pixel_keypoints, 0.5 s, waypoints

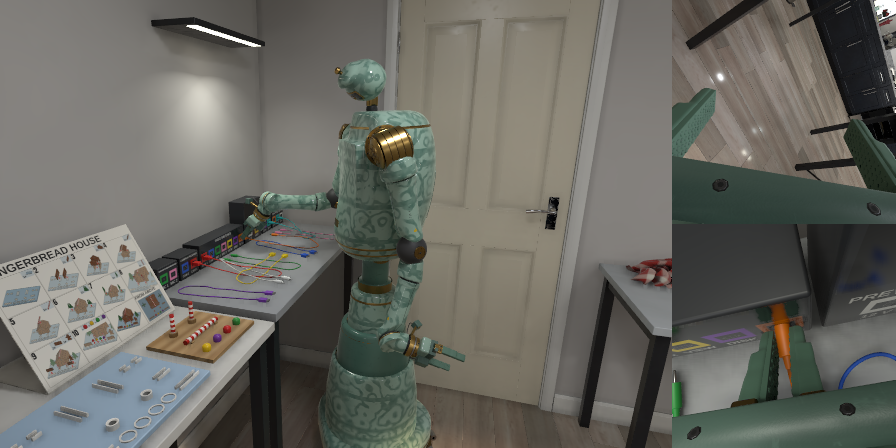R -401 52 1823, -61 70 38, 29 -24 92, 11. L 363 429 1291, 94 35 -5, 15 -52 -84, 110. Base. Camera 1437, 1 -97 -26

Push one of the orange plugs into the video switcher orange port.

R423488500407517504409515497 L579683500624697500608711500 B500500501
